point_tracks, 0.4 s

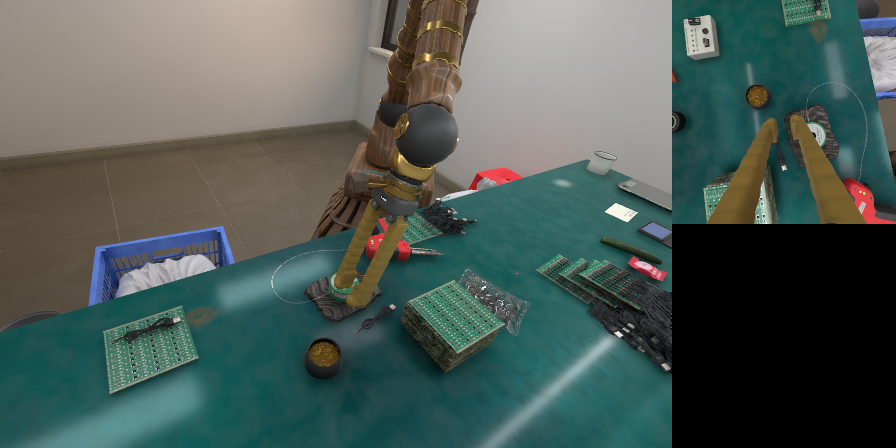R 31 126 674, -35 83 44, -50 -56 66, 27. Camera 594, 11 -80 -59
0: (374.7, 237.4, 0.622)
1: (357.2, 294.8, 0.659)
2: (344.5, 278.7, 0.690)

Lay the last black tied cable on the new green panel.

0: (406.3, 244.5, 0.644)
1: (389.2, 299.6, 0.683)
2: (375.5, 283.9, 0.714)
